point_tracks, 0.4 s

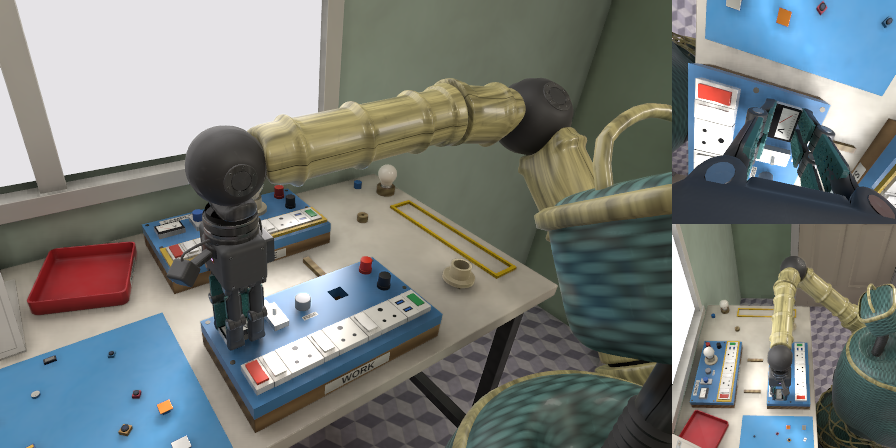R -131 133 622, -5 85 53, -56 -46 69, 31. Camera 509, 5 -85 -52
0: (232.2, 248.3, 0.559)
1: (246.0, 332.8, 0.605)
2: (230.2, 310.0, 0.640)

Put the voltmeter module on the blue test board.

0: (232.3, 248.3, 0.560)
1: (248.3, 336.0, 0.601)
2: (228.2, 307.2, 0.645)
